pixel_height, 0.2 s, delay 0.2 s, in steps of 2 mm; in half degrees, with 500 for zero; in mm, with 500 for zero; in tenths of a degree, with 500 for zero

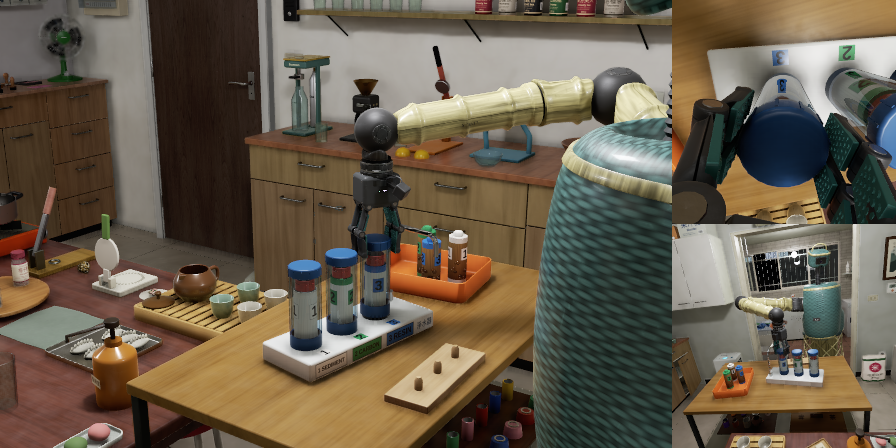R 75 532 1585, 0 100 -1, -92 -1 -40, 60. Base. Camera 1616, 0 29 96, 100 1 0

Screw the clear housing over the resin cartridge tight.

R375244542500595499491 B500500500
